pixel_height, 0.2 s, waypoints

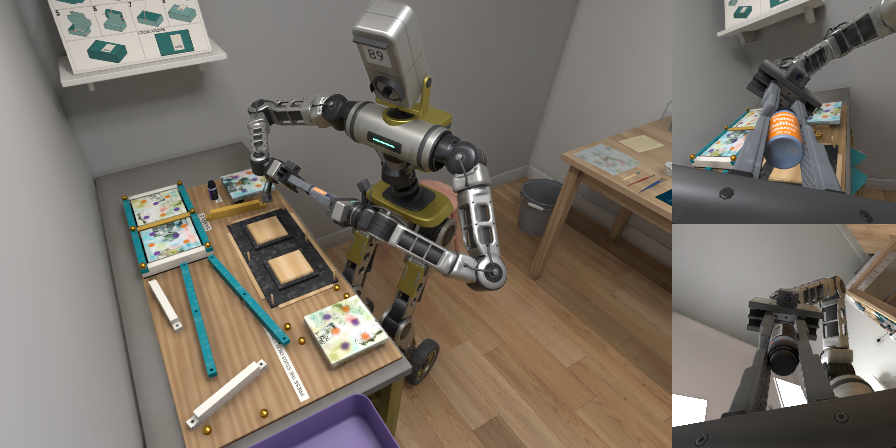R -77 693 993, 74 0 -67, 42 78 47, 27. L -50 693 968, -75 0 66, 58 48 66, 29. Base. Camera 944, -1 63 77, 100 1 0

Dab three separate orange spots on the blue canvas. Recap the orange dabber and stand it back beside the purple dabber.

R309189251509500491473 L319194251491500508490 B500500501
